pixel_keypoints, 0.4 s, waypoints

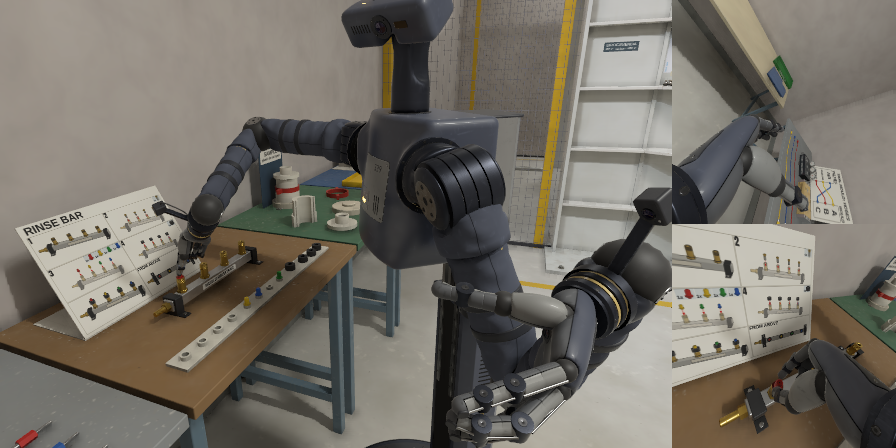R -407 116 1114, -31 93 18, -33 -28 90, 7, tips 15 31 124, 16 60 126, 7 45 62, -10 43 56, -22 42 51. L 98 99 355, -100 -4 4, 6 -63 78, 96, tips 15 12 123, 21 -106 124, 4 -106 125, -13 -107 122, -28 -104 102. Base. Camera 575, -3 -94 -33

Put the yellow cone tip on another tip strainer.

R377489484364559478364549492t500489500i499513500m500498509r500497505l501497507 L764686500 B500500500
